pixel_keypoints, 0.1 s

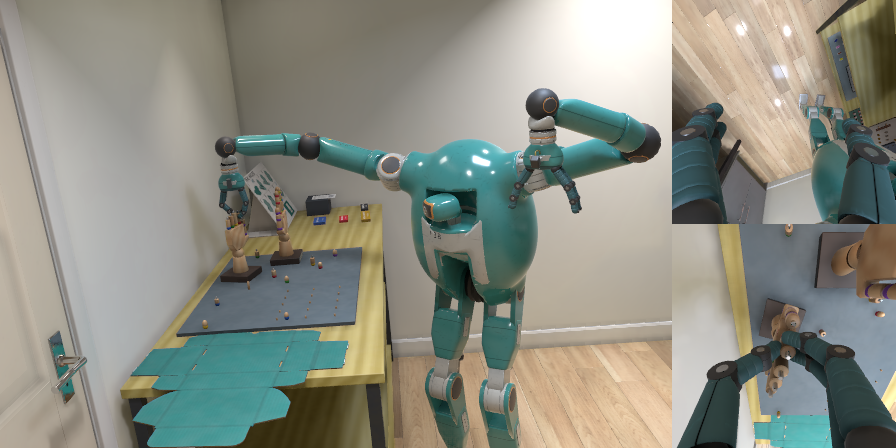R -345 -34 2120, 11 96 27, 99 -10 -4, 2, tips 0 -10 143, 12 6 144, -12 12 146. L 492 -47 1449, 10 96 26, -82 -6 56, 126, tips 0 75 145, 12 -74 147, -12 -74 147. Base. Camera 1560, -11 -96 -26

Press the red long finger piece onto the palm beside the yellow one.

R395439501399488501402489501t500524485i500483492m500476489 L703395500 B500500500
